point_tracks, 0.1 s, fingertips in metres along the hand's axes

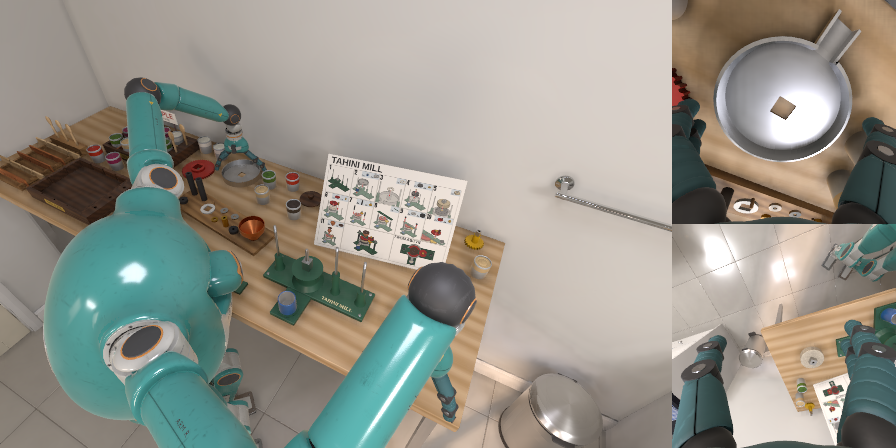R 113 244 581, -2 71 71, -74 -49 46, 126, tips 0 -75 146, 12 74 147, -12 74 147. L -374 -216 1458, -3 70 71, 100 6 -3, 126, tips 0 93 134, 12 -92 135, -12 -92 135. Base. Camera 926, 3 -70 -71
0: (421.2, 341.9, 0.496)
1: (448.0, 411.9, 0.548)
2: (370.3, 348.6, 0.615)
3 thumb: (0.000, -0.075, 0.146)
4 index: (0.012, 0.074, 0.147)
5 middle: (-0.012, 0.074, 0.147)
10: (235.0, 142.1, 1.372)
11: (258.5, 169.3, 1.456)
12: (221.8, 167.1, 1.459)
13 thumb: (0.000, 0.093, 0.134)
14 index: (0.012, -0.092, 0.135)
15 middle: (-0.012, -0.092, 0.135)
base: (0.000, 0.000, 0.000)

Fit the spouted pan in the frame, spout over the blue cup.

0: (421.1, 342.0, 0.496)
1: (447.9, 412.0, 0.547)
2: (370.2, 348.7, 0.615)
10: (235.6, 145.5, 1.382)
11: (258.9, 172.3, 1.466)
12: (222.4, 170.1, 1.470)
13 thumb: (0.000, 0.092, 0.134)
14 index: (0.012, -0.091, 0.135)
15 middle: (-0.012, -0.091, 0.134)
